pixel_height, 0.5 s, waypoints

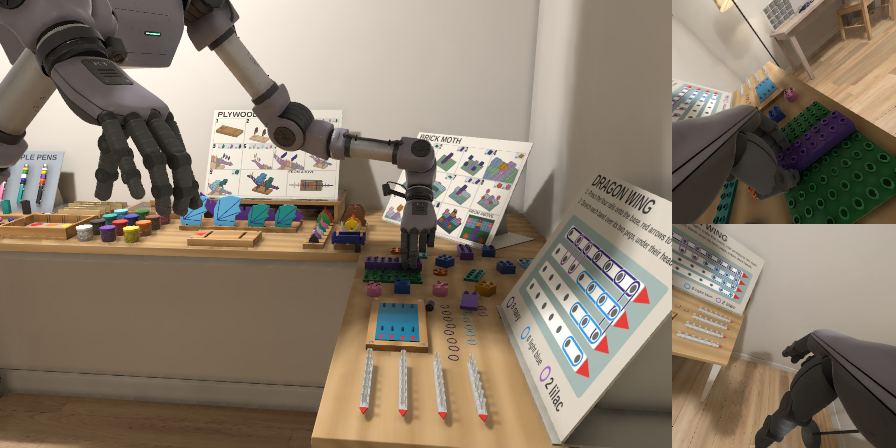R -197 107 552, 0 100 0, 88 0 -48, 96, tips 15 -12 123, 26 105 124, 5 106 125, -16 106 122, -40 102 103. L 163 389 1188, -1 100 -4, 19 4 98, 25, tips 16 -27 124, 22 -67 125, 5 -66 124, -12 -43 56, -28 -40 51. Base. Camera 414, 0 25 97, 100 1 0

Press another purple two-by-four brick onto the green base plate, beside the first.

R141193308500500500500t500500500i500500500m500500500r500500500 L408260025500499500502t500501500i500499500m500499500r500500500l500500500 B500500500
